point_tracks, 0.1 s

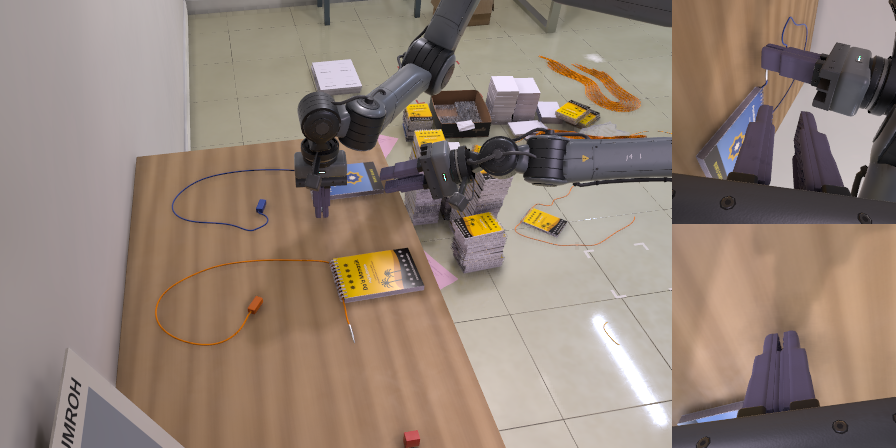R -28 -30 1252, 1 75 66, -100 5 -4, 3. L 101 -83 1209, -92 16 35, -35 -74 -57, 20. Base. Camera 830, -1 -75 -66
0: (319.3, 157.6, 1.173)
1: (326.6, 207.5, 1.253)
2: (314.8, 208.1, 1.251)
10: (450.9, 166.6, 1.167)
11: (385.0, 170.4, 1.197)
12: (391.4, 187.2, 1.220)
base: (0.000, 0.000, 0.000)

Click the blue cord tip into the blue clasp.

0: (323.2, 150.3, 1.157)
1: (329.5, 201.9, 1.236)
2: (319.2, 201.5, 1.236)
10: (428.1, 170.1, 1.183)
11: (363.6, 173.9, 1.213)
12: (370.3, 190.4, 1.236)
